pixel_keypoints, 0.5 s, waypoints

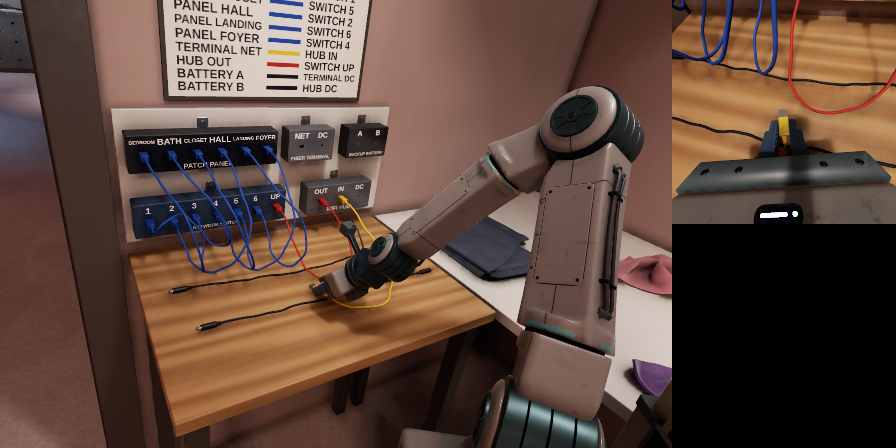R -30 139 919, -59 36 72, 69 -25 68, 14. Base. Camera 555, 11 -89 -45

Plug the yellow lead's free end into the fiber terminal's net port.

R528503459489535472497531462 B500500500
